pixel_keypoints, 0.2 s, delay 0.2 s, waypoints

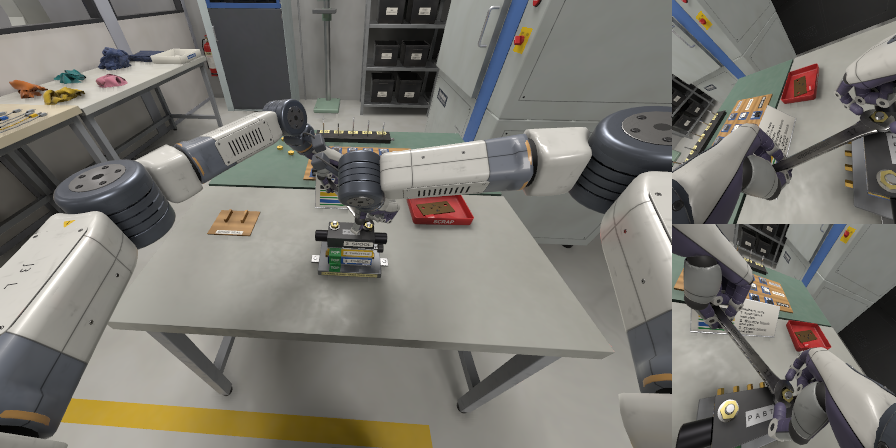R 71 1 597, -12 67 73, 64 -51 57, 21, tips 17 22 107, 17 71 108, 6 45 63, -10 43 56, -22 42 51. L -12 -95 675, 0 79 62, -82 36 -45, 0, tips 11 -41 122, 18 -47 122, 7 -45 63, -11 -44 56, -22 -42 51. Base. Head -2 43. Camera 532, 0 -73 -68

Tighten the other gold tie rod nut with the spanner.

R540441503525503510531495495t501517493i503486493m500500500r501498501l500499501 L494379504492446502498444502t509464479i506528481m500500501r500500499l501501501 B500500500
